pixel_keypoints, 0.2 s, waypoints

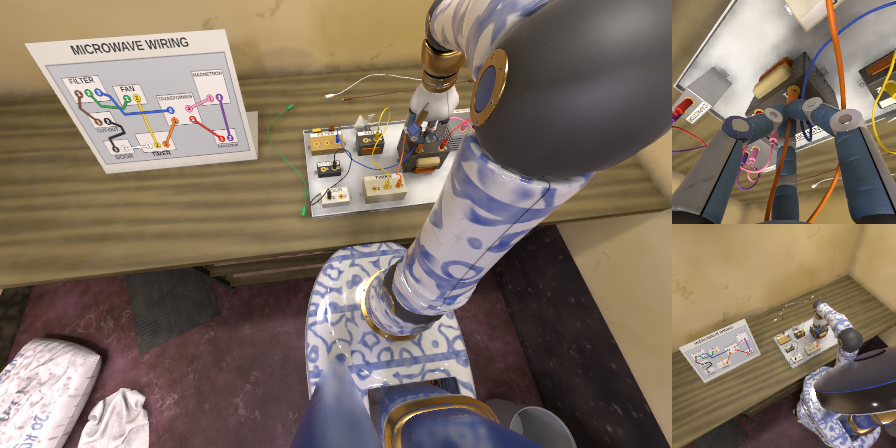R 213 -203 610, 17 39 91, -45 -79 42, 0, tips 0 -3 148, 11 6 146, -5 7 149. Base. Head -7 66. Camera 1455, 0 -41 -91

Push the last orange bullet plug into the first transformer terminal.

R598307506t500509495i494497497m512489492 B500500500
